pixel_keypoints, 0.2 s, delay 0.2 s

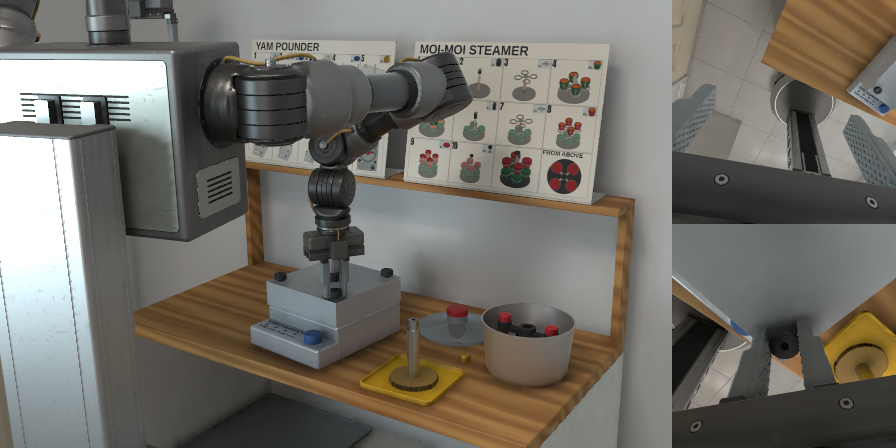R -2 130 1607, 3 96 27, 96 -10 27, 23. L -410 -378 1803, 3 96 27, 92 8 -39, 110. Camera 703, -3 -96 -27

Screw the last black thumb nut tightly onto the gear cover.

R495511497494597505502600490 L309159499339243499291243499
